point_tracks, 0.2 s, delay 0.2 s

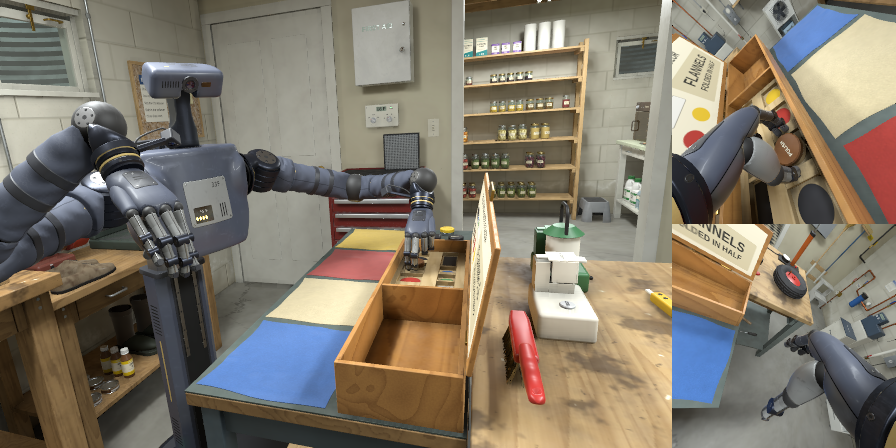R -248 50 621, 7 97 25, 78 10 -62, 96, tips 15 -12 123, 21 106 124, 4 106 125, -13 107 122, -28 104 102. L 207 97 1108, 7 97 25, 31 -26 92, 59, tips 15 -10 125, 24 -83 125, 6 -84 125, -10 -40 65, -22 -39 58. Base. Camera 432, -7 -97 -25
0: (153.1, 176.4, 0.591)
1: (147.5, 251.3, 0.657)
2: (189.5, 263.4, 0.585)
3: (0.015, -0.012, 0.123)
4: (0.021, 0.106, 0.124)
5: (0.004, 0.106, 0.125)
6: (-0.013, 0.107, 0.122)
7: (-0.028, 0.104, 0.102)
10: (412.3, 215.5, 1.078)
11: (415.3, 254.8, 1.144)
12: (411.2, 264.8, 1.072)
13: (0.015, -0.010, 0.125)
14: (0.024, -0.083, 0.125)
15: (0.006, -0.084, 0.125)
16: (-0.010, -0.040, 0.065)
17: (-0.022, -0.039, 0.058)
base: (0.000, 0.000, 0.000)

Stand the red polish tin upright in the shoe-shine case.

10: (412.3, 213.3, 1.077)
11: (415.6, 252.2, 1.147)
12: (410.9, 263.3, 1.066)
13: (0.015, -0.005, 0.125)
14: (0.024, -0.089, 0.125)
15: (0.006, -0.089, 0.125)
17: (-0.021, -0.039, 0.059)
